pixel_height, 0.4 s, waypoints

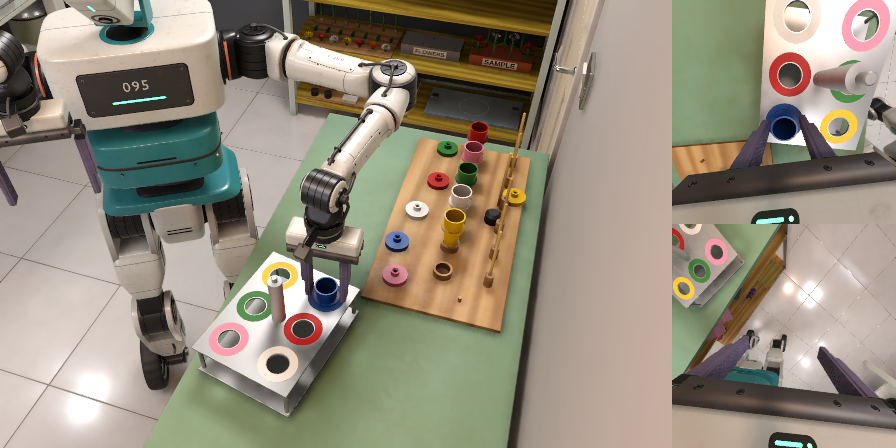R -489 739 805, 0 100 0, -98 0 -21, 128. L -25 955 755, 0 100 1, -97 0 26, 56. Base. Camera 1055, -1 72 70, 100 1 0

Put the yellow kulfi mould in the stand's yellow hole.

R053189316 L337262141500500500503 B500500500
